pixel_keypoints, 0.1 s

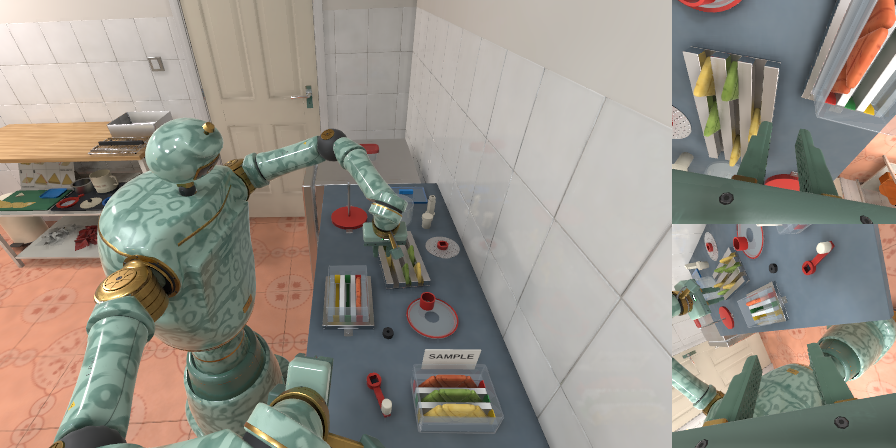R -21 234 498, 14 15 98, -11 98 -13, 46. L 132 81 969, 4 58 82, -100 4 2, 25. Base. Camera 790, -4 -80 -59

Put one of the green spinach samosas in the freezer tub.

R465784499 L561490560550531545564529546 B500500500
